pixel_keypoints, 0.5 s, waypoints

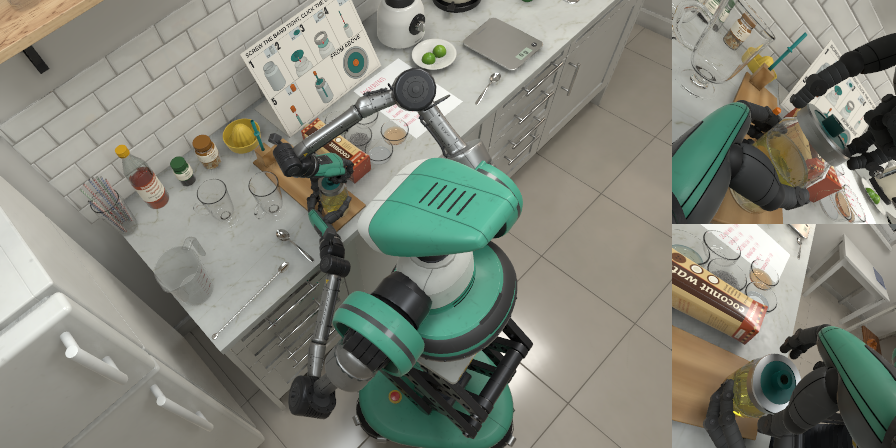R -13 -114 1444, 13 53 84, 81 -54 22, 82, tips 15 -2 124, 24 95 125, 6 96 126, -10 41 66, -22 39 59. L -7 -80 1499, 46 -75 47, 88 33 -34, 73, tips 16 -3 124, 21 -90 126, 4 -91 125, -12 -92 121, -27 -89 109. Base. Camera 2229, -12 -50 -85

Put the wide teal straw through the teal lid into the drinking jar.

R488390492490456483498410502t500499500i500500500m500500500r500500500l500500500 L476504500509463502484450498t501458493i500522499m500511499r501505500l499500500 B500500500
